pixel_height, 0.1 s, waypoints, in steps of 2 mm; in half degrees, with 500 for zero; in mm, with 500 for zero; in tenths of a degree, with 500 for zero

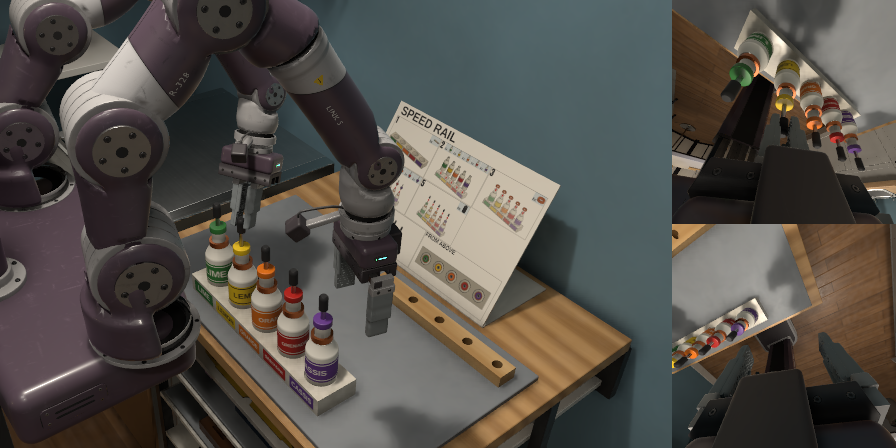R 56 658 764, 0 100 0, 39 0 -92, 94. L -133 733 1059, -14 94 -32, 93 1 -37, 14. Base. Camera 1806, 2 57 82, 100 -4 0

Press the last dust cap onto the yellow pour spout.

R360300574501500500500 L242225529500500500486 B500501500
